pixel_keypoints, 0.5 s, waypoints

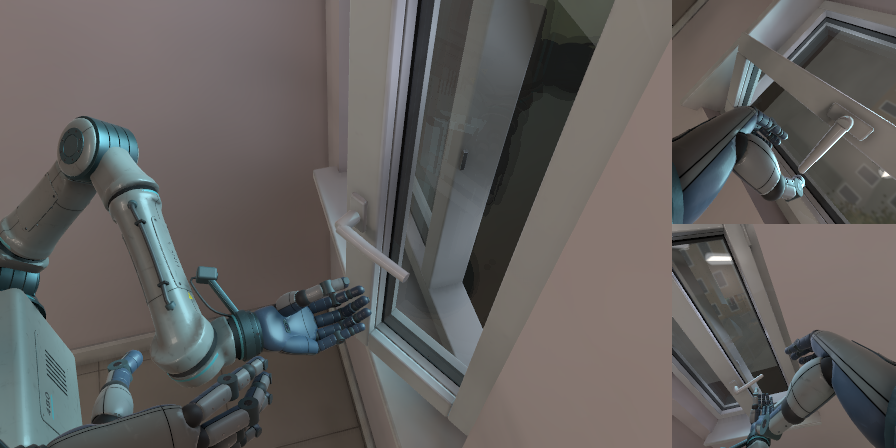R -120 121 521, 16 -35 92, 99 4 -16, 93, tips 15 -10 122, 21 103 119, 4 105 123, -13 105 119, -28 101 98. L 17 90 834, 88 -44 -19, -34 -30 -89, 58, tips 15 -11 122, 21 -84 123, 4 -84 123, -12 -85 120, -28 -86 105. Camera 1972, 0 -60 -80

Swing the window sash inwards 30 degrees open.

R292858500 L437652500503588498521607503t500500500i500500500m500500500r500500500l500500500
